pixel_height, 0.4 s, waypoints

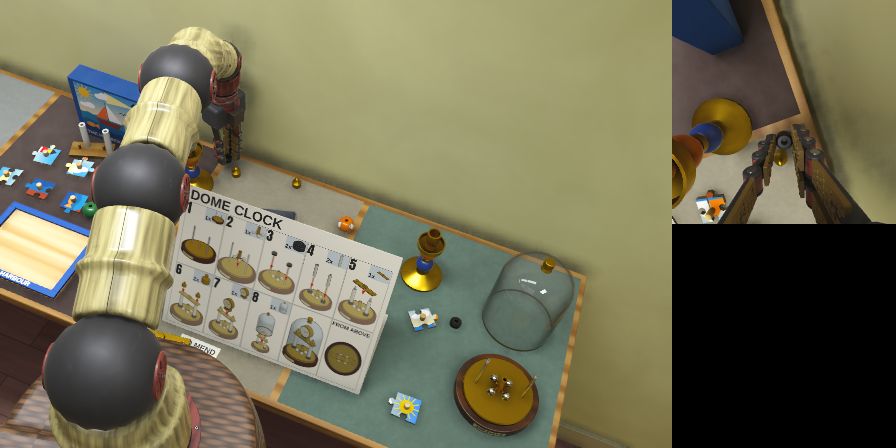R -154 1203 1125, 0 100 1, 63 -1 78, 21. Base. Camera 1245, 7 79 61, 100 -9 0

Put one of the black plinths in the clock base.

R249159083500501500489 B501499500
